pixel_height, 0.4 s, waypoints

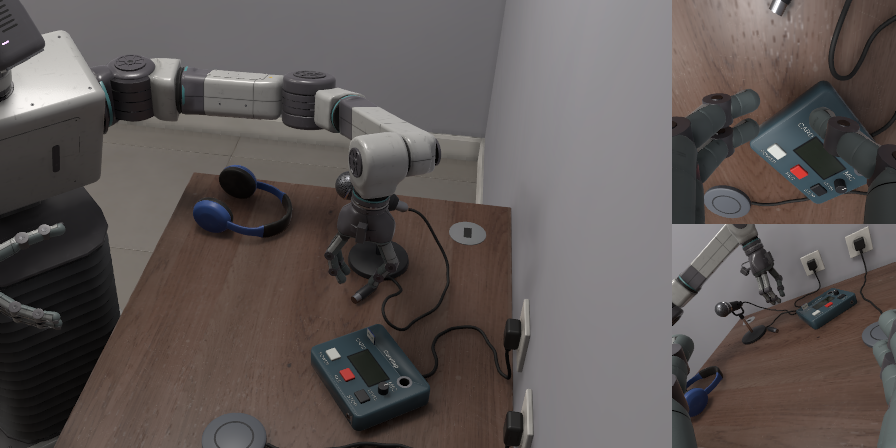R -398 850 957, 98 7 16, 12 40 -91, 126, tips 0 -75 146, 12 74 147, -12 74 147. L 63 958 1091, -7 100 -1, 96 7 -28, 35, tips 0 27 145, 12 -25 147, -12 -25 146. Camera 1088, 2 61 79, 100 -3 0

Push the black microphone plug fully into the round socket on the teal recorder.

R052273238 L358256125491552500501t500500500i500500500m500500500
